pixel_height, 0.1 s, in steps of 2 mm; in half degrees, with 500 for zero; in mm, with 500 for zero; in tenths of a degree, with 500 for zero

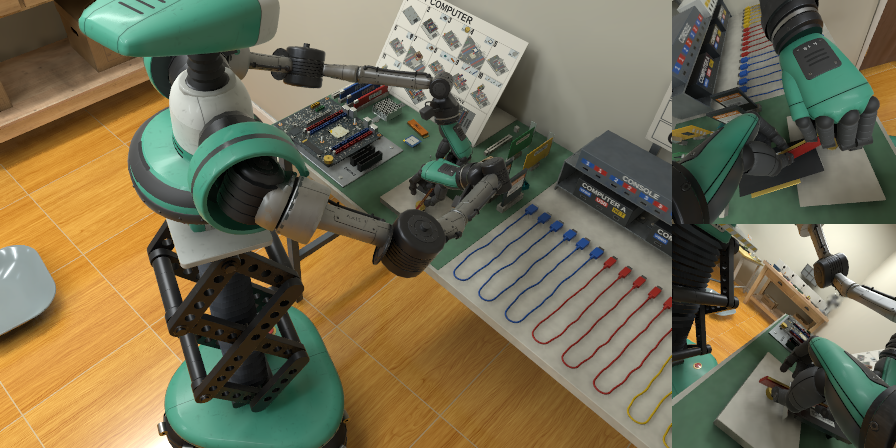R 196 1045 1039, -26 94 21, -74 -33 59, 14, tips 15 26 124, 15 67 125, 6 43 74, -10 40 66, -21 39 59. L 252 1044 1113, -33 94 -8, -80 -23 55, 0, tips 16 -42 125, 16 -57 125, 6 -45 63, -10 -43 56, -22 -42 51. Base. Camera 1964, -1 74 67, 100 1 0

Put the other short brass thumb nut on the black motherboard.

R421196459502496498501t500500500i500499500m500500500r500500499l500500500 L440174460t503480492i503520491m500500500r500500500l500500500 B500500500
